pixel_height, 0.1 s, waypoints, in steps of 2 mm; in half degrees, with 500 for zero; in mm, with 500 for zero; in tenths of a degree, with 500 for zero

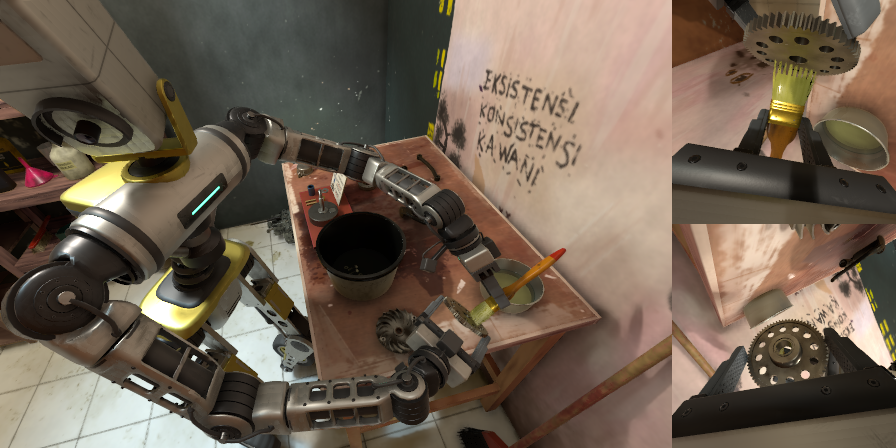R 204 594 313, 65 23 73, -67 -27 69, 100. L 274 548 340, 49 72 -49, 8 52 85, 40. Base. Camera 1474, -6 69 72, 100 9 0

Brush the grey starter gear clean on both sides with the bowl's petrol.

R460319441501500499490 L501291465499500501490 B500500500
